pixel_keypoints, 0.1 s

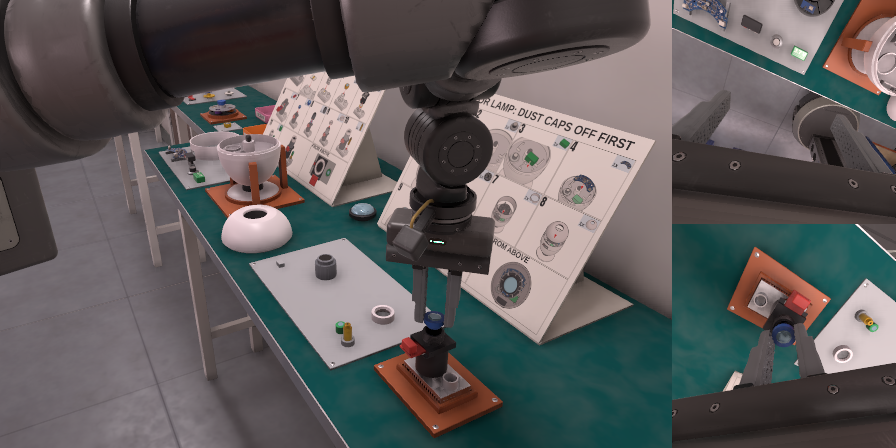R 116 103 660, 2 90 44, -95 -11 28, 23. L -373 -305 1221, 2 90 44, 63 33 -70, 110. Camera 1315, -2 -90 -45

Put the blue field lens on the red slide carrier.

R602496501605633505588630496 L320203500
